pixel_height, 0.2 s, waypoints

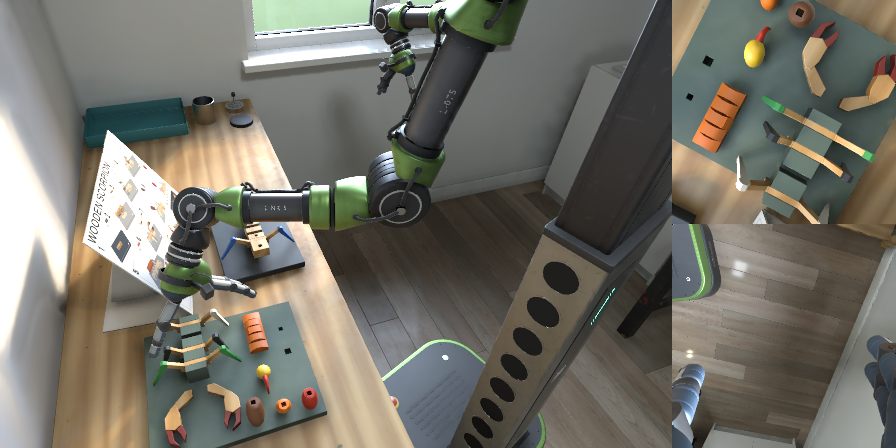R 218 644 1358, 0 100 0, -63 0 77, 126, tips 0 -75 146, 12 74 147, -12 74 147. L -225 724 525, 22 96 -18, -73 4 -68, 126, tips 0 103 127, 12 -102 129, -12 -102 128. Base. Camera 851, 2 66 75, 100 -3 0

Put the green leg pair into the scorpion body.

R397097208500500500500 L192341119498546501500t500500500i500500500m500500500
